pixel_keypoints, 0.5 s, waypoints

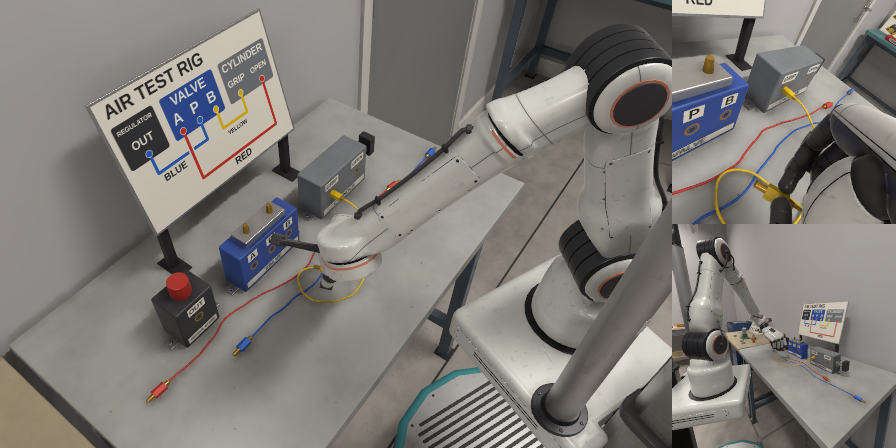R -9 94 1104, -17 62 76, 26 -72 65, 0, tips 26 50 155, 26 78 157, 10 64 90, -14 61 80, -31 59 73. Base. Camera 957, 0 -68 -74

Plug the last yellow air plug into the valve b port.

R511504538497560538505548539t503520490i504481488m500500500r500500500l501500500 B500500500
